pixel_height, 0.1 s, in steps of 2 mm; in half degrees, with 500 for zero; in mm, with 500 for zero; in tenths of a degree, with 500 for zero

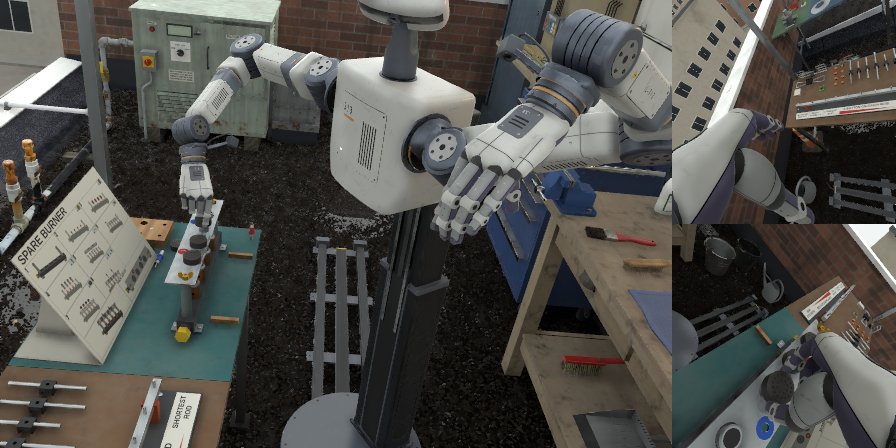R -258 795 1293, -1 100 0, 32 1 -95, 22, tips 16 21 124, 16 72 125, 6 45 63, -10 43 56, -22 42 51. L 205 337 612, 0 100 0, 84 0 54, 96, tips 15 12 123, 21 -106 124, 4 -106 125, -13 -107 122, -28 -104 102. Base. Camera 1832, 5 52 86, 99 -10 0

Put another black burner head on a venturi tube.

R203218516500500500485t501517496i502483496m500499500r500499500l501499500 L478213747 B500500500
